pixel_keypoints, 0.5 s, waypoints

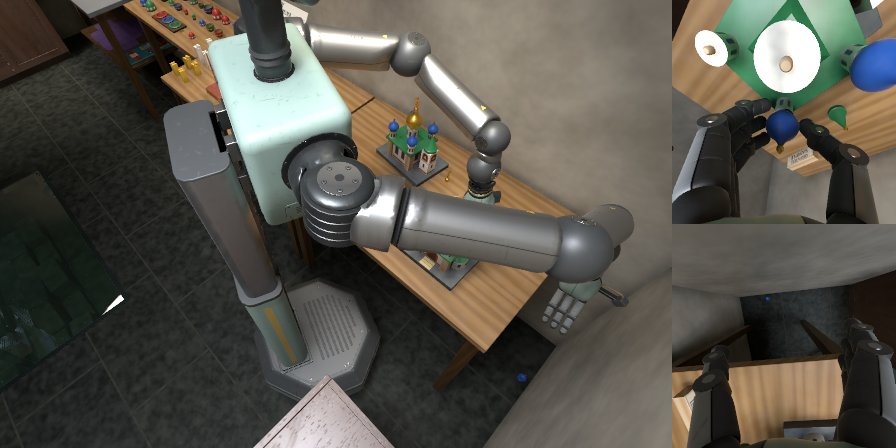R 604 207 973, 19 67 72, -74 58 -34, 126, tips 0 -76 145, 23 74 147, 0 74 147, -23 74 147. L 395 3 1078, 19 60 78, 5 -80 60, 36, tips 0 26 144, 23 -23 146, 0 -27 147, -23 -23 146. Base. Camera 1865, -5 -56 -82

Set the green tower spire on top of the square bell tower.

R744579500t500500500i500500500m500500500r500500500 L641458498635486502639514494t500508500i500491501m500495500r500491501 B500500500
